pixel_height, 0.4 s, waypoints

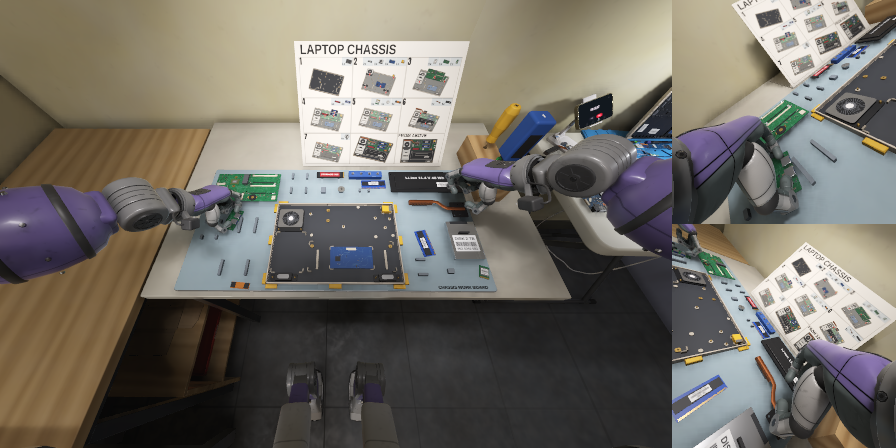R 289 426 310, 0 100 0, -50 0 87, 16, tips 17 25 107, 17 69 108, 6 43 74, -10 40 66. L -265 499 303, 12 99 -3, -28 0 -96, 15, tips 17 -25 107, 17 -66 108, 6 -44 68, -10 -42 60. Base. Head 0 60. Camera 511, 0 87 50, 100 0 0

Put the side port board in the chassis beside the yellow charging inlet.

R459199085500500500501t501500501i500499500m500500500r500500500 L250212042500498500486t500493497i502509496m500499498r500499497 B500500500 E500500
